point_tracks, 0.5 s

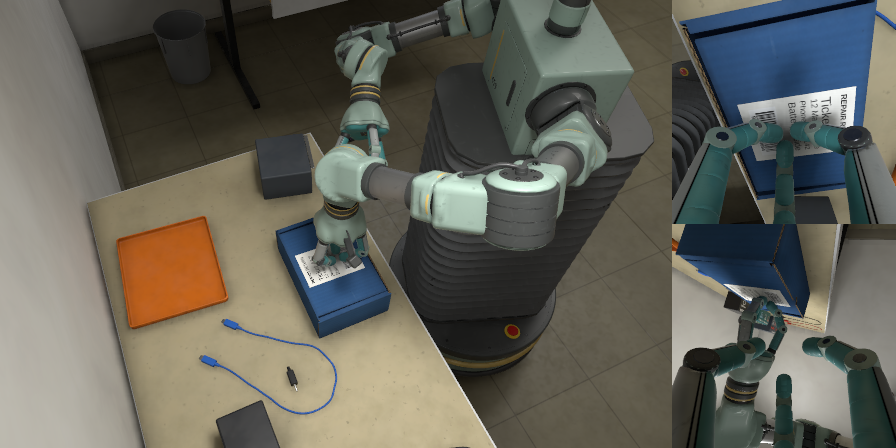R 53 -86 1067, -3 99 -16, 98 -1 -21, 44, tips 0 -30 147, 26 15 147, -26 15 147. L 4 60 1063, -4 59 80, -71 55 -44, 9, tips 0 16 142, 10 -4 140, -10 -5 140. Base. Camera 978, 1 -58 -81
0: (363.8, 118.4, 1.087)
1: (346.2, 178.6, 1.074)
2: (379.1, 177.8, 1.060)
3: (0.000, -0.030, 0.147)
4: (0.026, 0.015, 0.147)
5: (-0.026, 0.015, 0.147)
10: (339.5, 216.4, 0.966)
11: (331.4, 258.7, 1.056)
12: (342.3, 249.9, 1.069)
13: (0.000, 0.016, 0.142)
14: (0.010, -0.004, 0.140)
15: (-0.010, -0.005, 0.140)
base: (0.000, 0.000, 0.000)

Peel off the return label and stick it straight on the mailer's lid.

0: (363.6, 118.2, 1.087)
1: (346.1, 178.5, 1.074)
2: (379.1, 177.6, 1.060)
3: (0.000, -0.030, 0.146)
10: (339.8, 216.5, 0.967)
11: (325.2, 263.9, 1.050)
12: (348.9, 244.9, 1.077)
13: (0.000, 0.030, 0.145)
14: (0.025, -0.015, 0.147)
15: (-0.026, -0.015, 0.147)
